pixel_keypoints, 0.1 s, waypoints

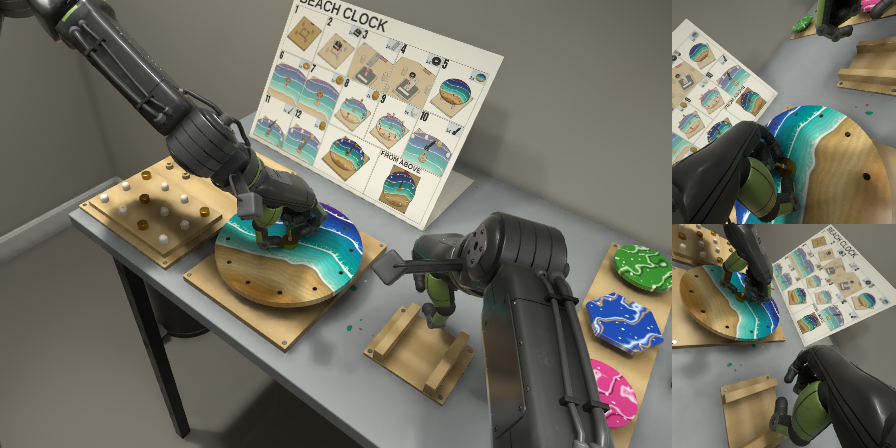R 111 100 626, -6 73 68, -13 -68 72, 10, tips 17 29 106, 17 65 107, 6 43 74, -10 40 66, -22 39 60. L -69 26 749, -6 73 68, -88 28 -38, 15, tips 17 -26 106, 18 -68 108, 7 -43 74, -10 -40 66, -22 -39 59. Base. Camera 571, 6 -73 -68

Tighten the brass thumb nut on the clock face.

R607516501589630503584605498t500499500i500500500m500499500r500500499l500500500 L453432501447534497460518504t500499500i500505500m500499499r500500500l500500500 B500500500
